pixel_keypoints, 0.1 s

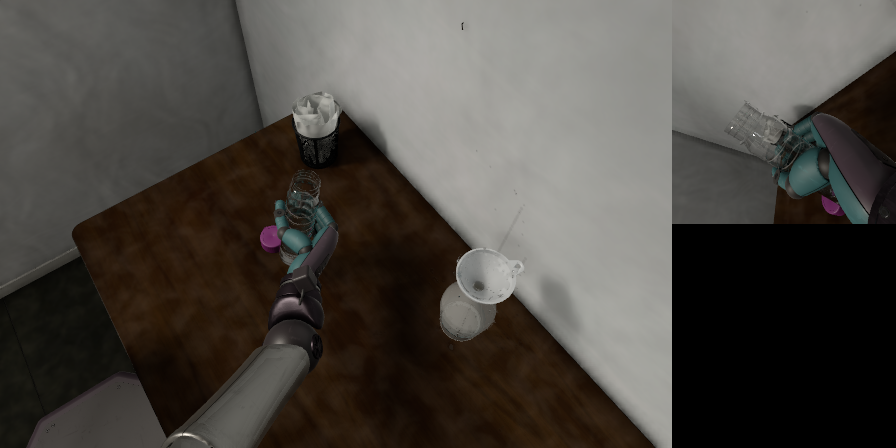R -71 -33 800, -53 -73 44, 83 -35 44, 9, tips 15 30 122, 22 58 124, 4 51 124, -13 57 121, -28 88 110. Camera 851, -3 -50 -86

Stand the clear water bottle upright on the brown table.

R477506548429436545439428539t504522493i499486495m500496498r500498499l501500500
